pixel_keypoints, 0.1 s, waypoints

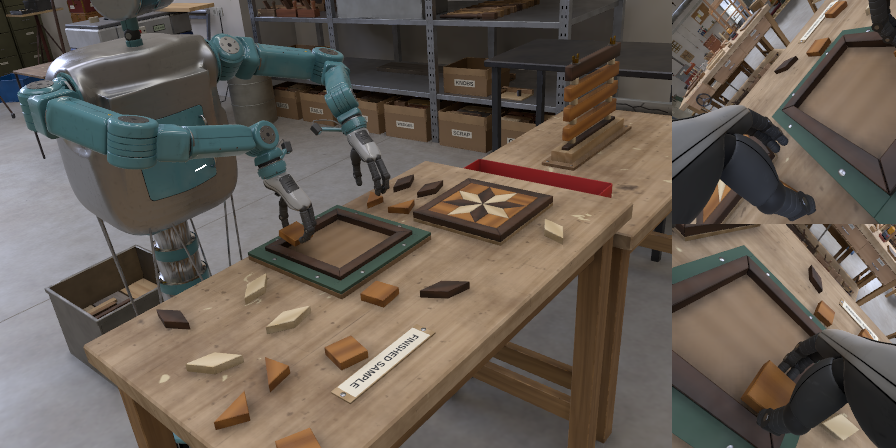R -93 12 1429, -5 82 58, 72 43 -54, 51, tips 16 14 124, 21 80 125, 4 80 125. L 83 -96 1553, 12 89 44, -56 -31 77, 69, tips 15 -4 124, 21 -89 125, 4 -89 125. Base. Camera 687, -12 -89 -43

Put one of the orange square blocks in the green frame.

R461446501452505499469521504t501510499i500494499m500495499 L527373500523435498542447502t500500500i500500500m500500500 B501500500
